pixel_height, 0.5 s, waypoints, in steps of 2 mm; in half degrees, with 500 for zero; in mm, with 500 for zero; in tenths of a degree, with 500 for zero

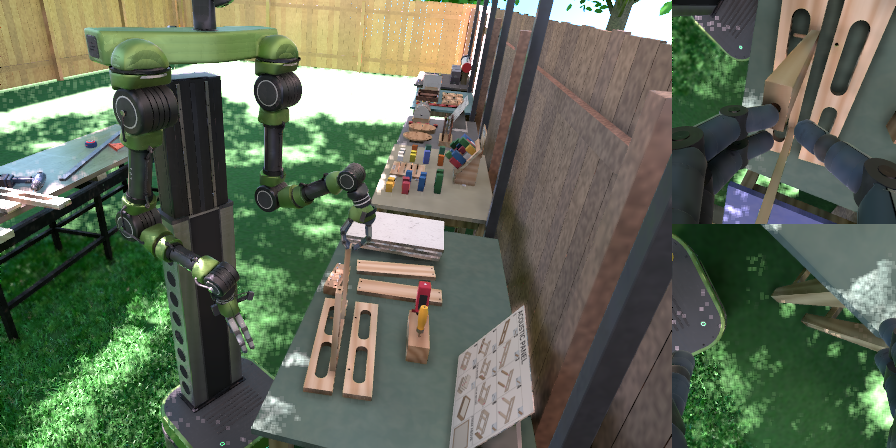R -242 957 1061, 31 94 -15, 48 -30 -82, 126, tips 0 -75 146, 12 74 147, -12 74 147. L 97 753 1310, -23 97 -12, 97 23 -6, 12, tips 0 16 145, 12 -12 143, -12 -14 147. Base. Camera 1867, 3 46 89, 100 -6 0

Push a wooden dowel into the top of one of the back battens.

R239336455500500501500 L351242560500500500503t500499500i500493508m500500500 B500500500
